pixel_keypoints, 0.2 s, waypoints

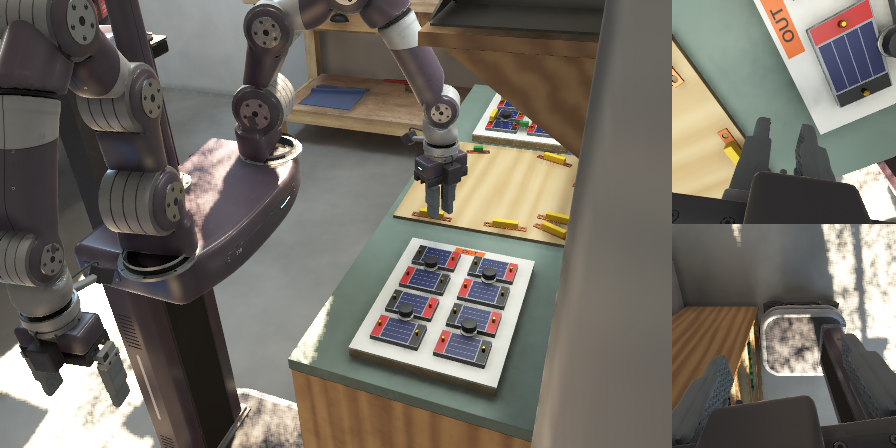R -338 221 835, 8 82 56, -97 -7 24, 94. L 213 -31 1263, 7 84 54, -88 31 -36, 24. Base. Camera 782, -7 -83 -56

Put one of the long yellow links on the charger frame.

R222645500288751500215734500 L598384539591467534603453542 B500500500
